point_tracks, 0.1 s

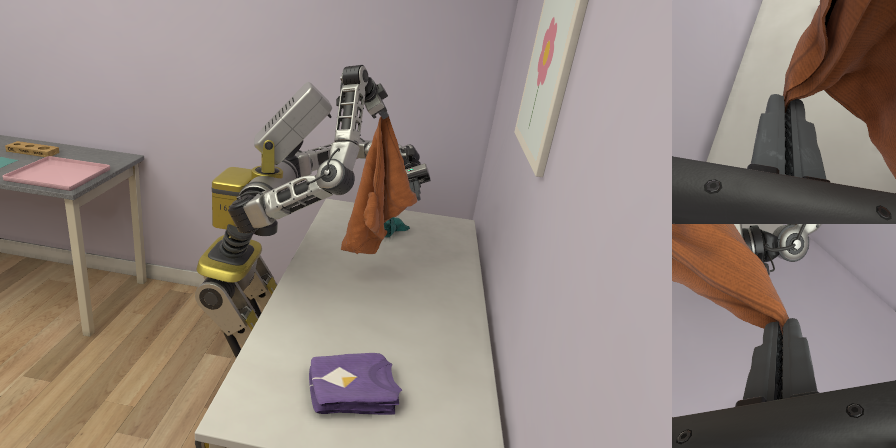R 148 -343 1671, 46 31 83, -31 -82 48, 2. L 269 -91 1805, 2 75 -66, -93 27 27, 2. Base. Camera 1735, 8 -91 -41
0: (367.0, 92.4, 1.572)
1: (384.0, 115.0, 1.666)
2: (381.5, 109.9, 1.677)
10: (411.0, 171.1, 1.884)
11: (412.0, 196.7, 1.808)
12: (418.4, 194.8, 1.802)
base: (0.000, 0.000, 0.000)

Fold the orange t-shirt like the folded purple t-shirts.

0: (368.1, 94.5, 1.581)
1: (382.2, 115.8, 1.682)
2: (380.3, 110.7, 1.690)
10: (414.7, 166.4, 1.893)
11: (417.6, 192.9, 1.822)
12: (423.1, 190.8, 1.815)
